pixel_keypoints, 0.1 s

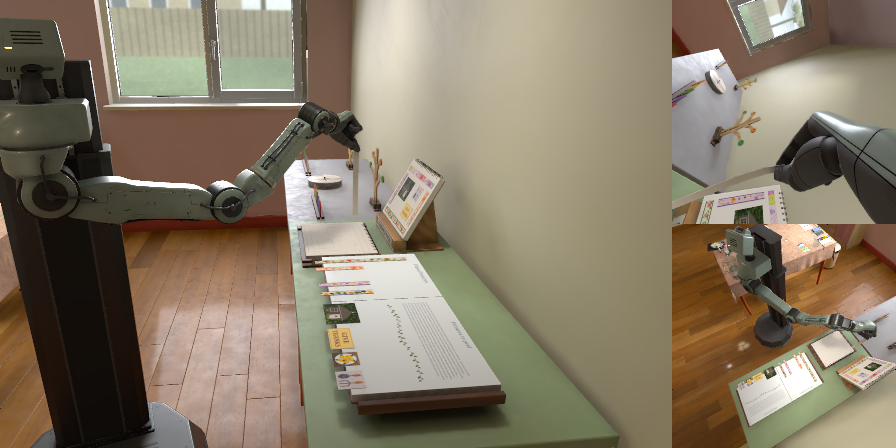R 65 -255 1594, 60 56 57, 5 -74 67, 0, tips 19 50 149, 22 65 150, 8 54 76, -13 52 68. Base. Camera 559, 1 -94 -34

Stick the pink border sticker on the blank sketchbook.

R498350513519391514518383518t505510497i502490496m500499501r500500500 B500500500
